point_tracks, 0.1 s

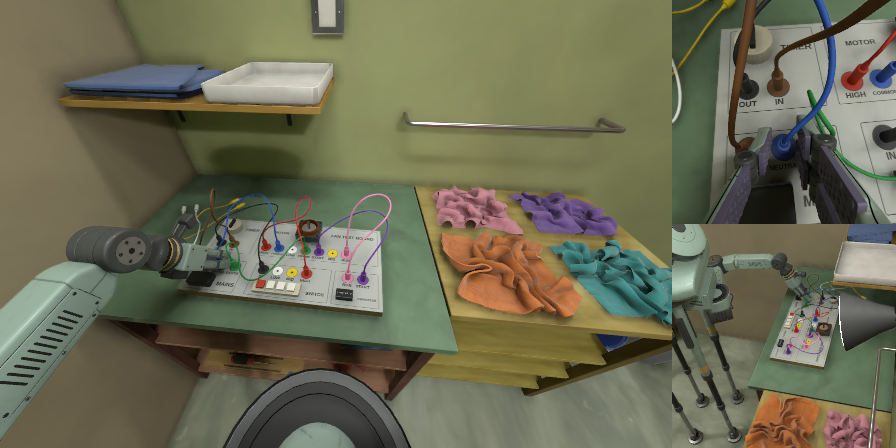R -304 88 574, 13 20 97, 98 14 -16, 24. Base. Camera 513, 0 -73 -69
0: (178.5, 253.9, 0.457)
1: (208.8, 255.8, 0.577)
2: (224.1, 258.7, 0.570)
base: (0.000, 0.000, 0.000)

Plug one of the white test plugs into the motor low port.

0: (178.3, 253.7, 0.457)
1: (208.3, 255.6, 0.577)
2: (224.4, 258.6, 0.569)
